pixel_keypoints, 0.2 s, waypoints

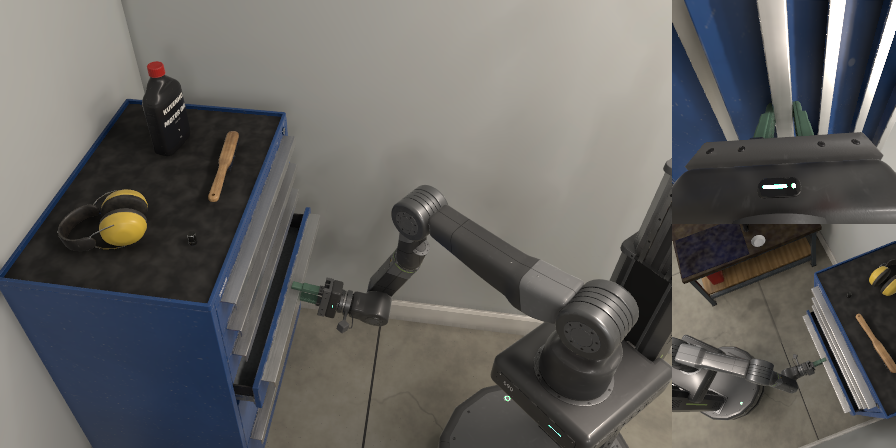R -109 177 1687, -97 -24 -1, 18 -69 -70, 24. Camera 1362, -1 -72 -69

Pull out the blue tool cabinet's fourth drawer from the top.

R520615494477603491477596501
